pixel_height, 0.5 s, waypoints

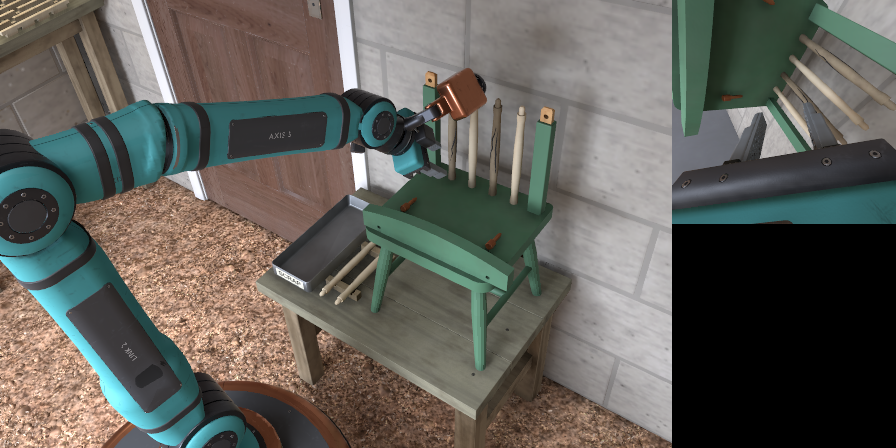R 101 798 1016, 56 74 39, -8 -42 91, 48. Camera 1242, -7 68 73, 99 11 0

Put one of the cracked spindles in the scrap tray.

R436130462505458436500
